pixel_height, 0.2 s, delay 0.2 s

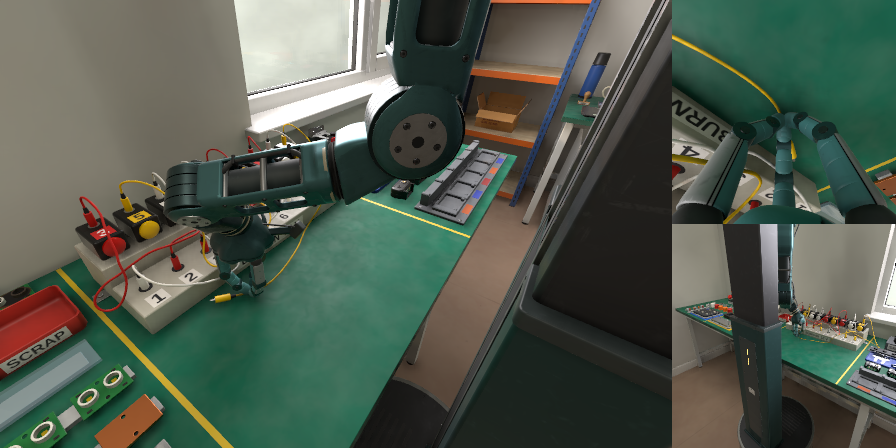R -150 423 395, -2 100 0, -32 0 -95, 0, tips 0 -6 154, 7 4 154, -6 4 155. Base. Camera 442, 1 58 82, 100 -2 0

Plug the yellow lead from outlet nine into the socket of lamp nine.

R263294017499527498500t500510495i489493493m512493493 B500500500
